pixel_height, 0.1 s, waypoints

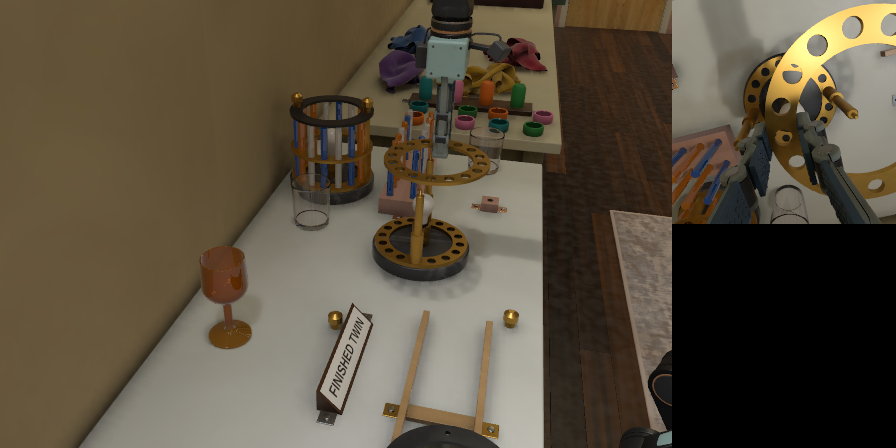R 181 439 1021, 1 100 -1, -26 -1 -97, 25. Base. Camera 669, 0 51 86, 100 0 0

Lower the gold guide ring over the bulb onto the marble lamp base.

R434134223501499501475
